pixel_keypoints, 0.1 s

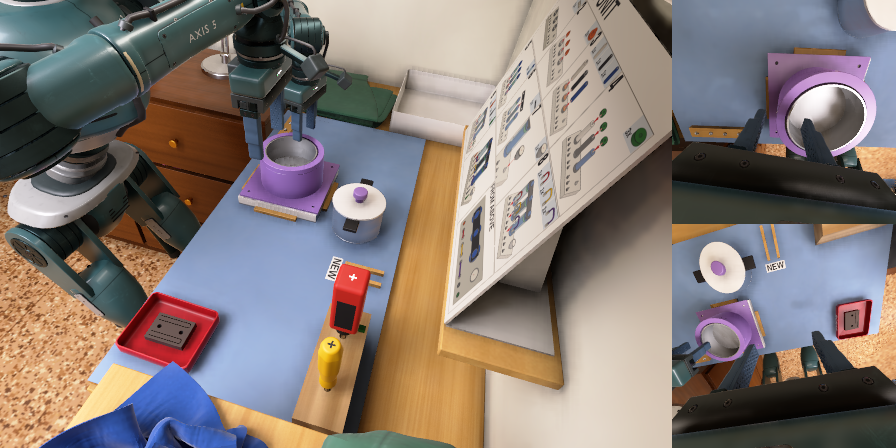R -107 -138 631, -6 70 72, -27 68 -68, 76. L -72 -217 926, -7 70 71, -45 62 -65, 50. Base. Camera 654, 7 -70 -71

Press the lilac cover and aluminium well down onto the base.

R425254500442344500419393500 L469296519460379518475358517 B500500500
